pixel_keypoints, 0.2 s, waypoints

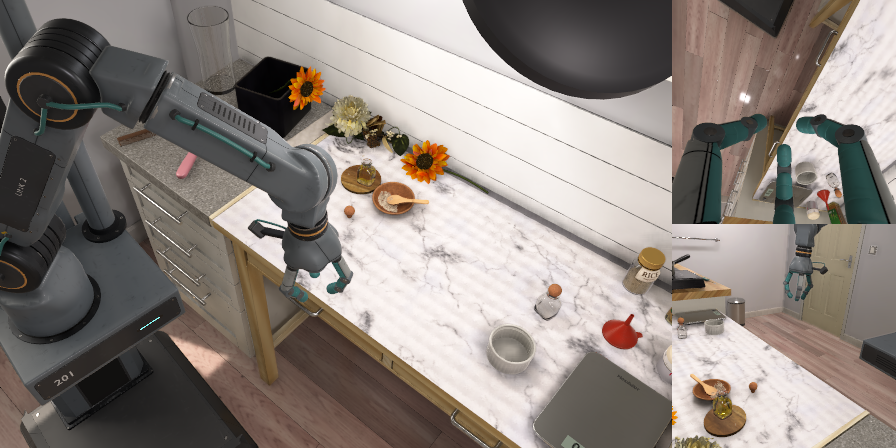R -32 100 977, 6 65 76, 74 -54 40, 37, tips 0 -31 146, 21 13 145, -21 13 145. Camera 1002, 0 -67 -74

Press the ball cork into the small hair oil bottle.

R480492555472572551499541551t500500501i505503502m495503502
